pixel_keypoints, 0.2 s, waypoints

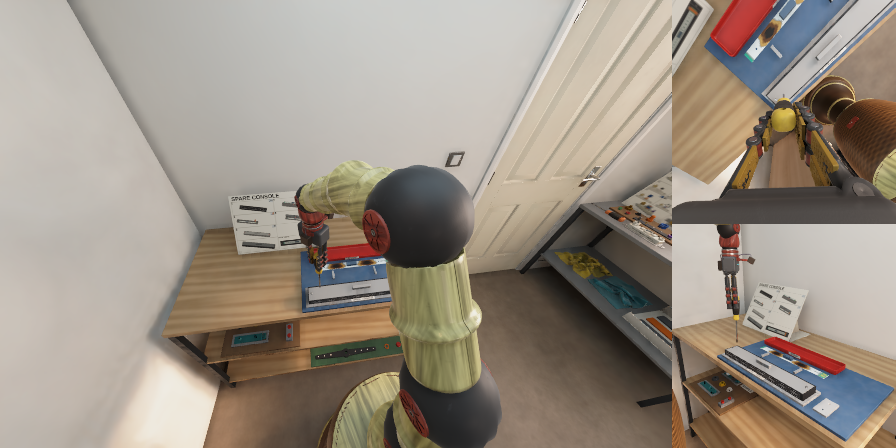R -69 134 806, 1 74 67, 83 37 -42, 30. Camera 900, 0 -74 -67

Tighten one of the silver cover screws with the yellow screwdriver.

R467525489468559480473561501
